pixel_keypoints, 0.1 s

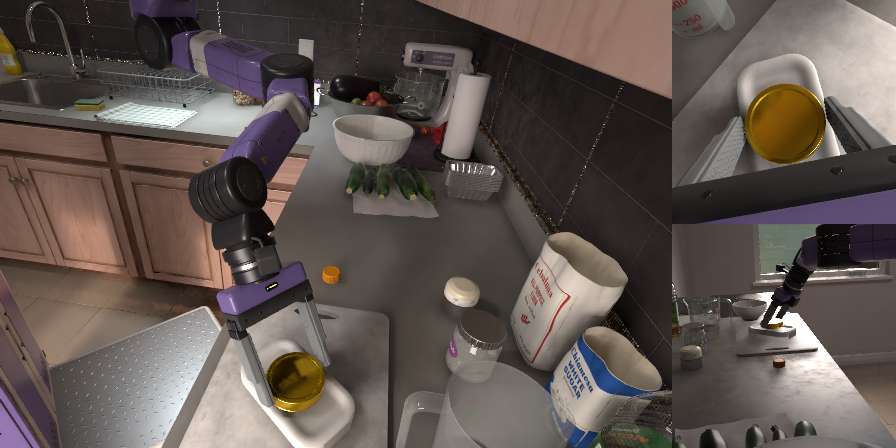R -55 204 512, 31 94 11, -74 31 -60, 84. Camera 509, 7 -85 -53

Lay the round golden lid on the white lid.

R429604508484698501430754514
